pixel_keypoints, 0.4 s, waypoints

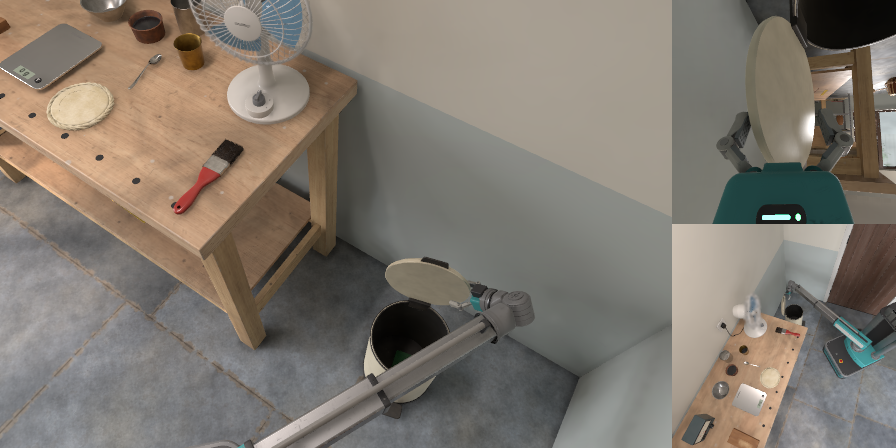R 349 196 1371, -55 -8 83, -68 62 -39, 70. Camera 1769, 1 -52 -85

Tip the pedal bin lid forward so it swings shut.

R653642479626612480609642481
